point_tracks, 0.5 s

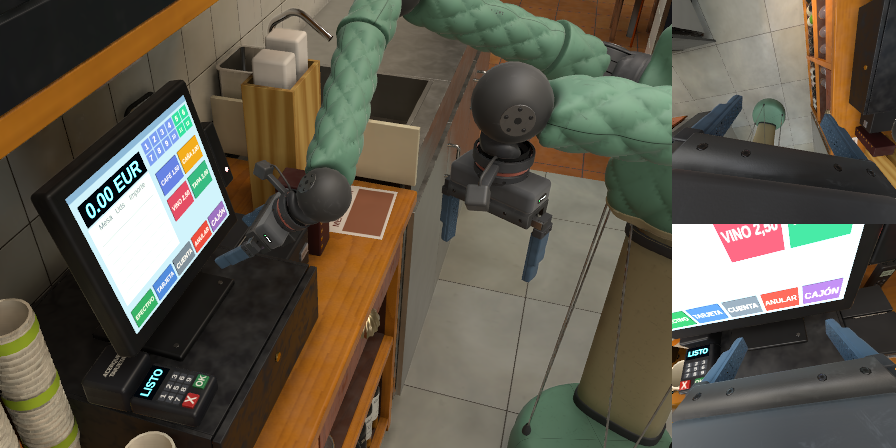R -174 27 1203, -75 35 56, 28 -60 75, 110. L 195 33 871, 1 80 60, -74 -40 54, 110. Camera 1035, -1 -80 -60
0: (284.4, 214.0, 1.136)
1: (221.5, 262.0, 1.155)
2: (250.3, 216.9, 1.252)
10: (499.8, 169.7, 0.799)
11: (445.1, 228.2, 0.907)
12: (532.5, 271.1, 0.836)

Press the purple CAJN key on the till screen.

0: (277.1, 217.1, 1.143)
1: (212.6, 261.8, 1.162)
2: (244.0, 218.2, 1.260)
10: (500.9, 168.4, 0.799)
11: (446.1, 227.1, 0.907)
12: (533.5, 269.8, 0.836)
